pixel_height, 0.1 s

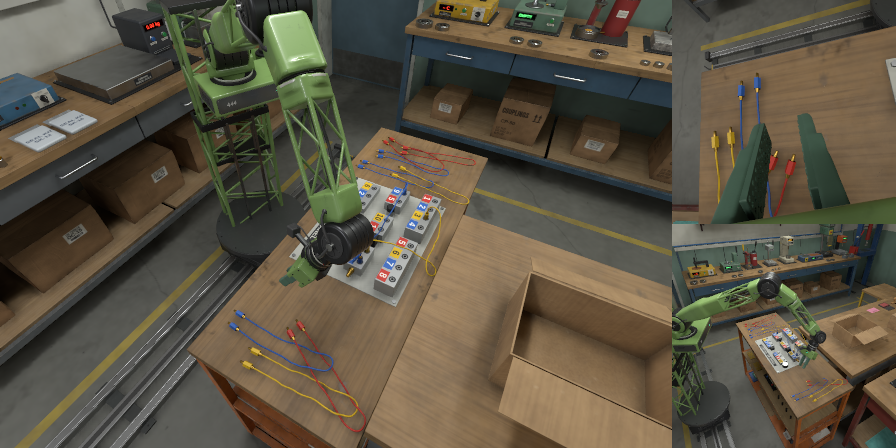R -127 732 506, -60 79 15, 38 12 92, 26. Base. Camera 883, 0 73 68, 100 0 0

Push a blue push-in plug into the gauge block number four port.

R267294126511508512500 B500500500
